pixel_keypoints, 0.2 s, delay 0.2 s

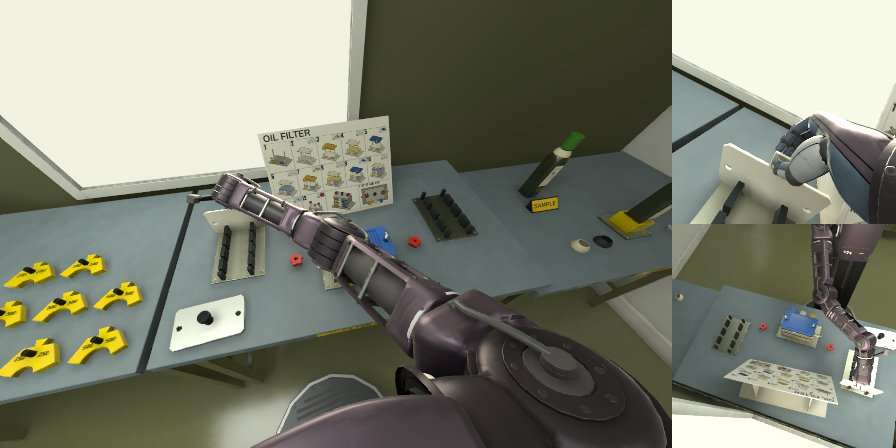R -321 -60 664, -37 53 77, -19 -85 49, 10, tips 13 32 102, 18 53 104, 4 55 104, -10 54 102, -23 56 91. Base. Head -20 50. Camera 600, 0 -64 -77

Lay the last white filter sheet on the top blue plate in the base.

R396438553395486534396472544t499492502i500501501m500499501r500500500l500500500 B500500500
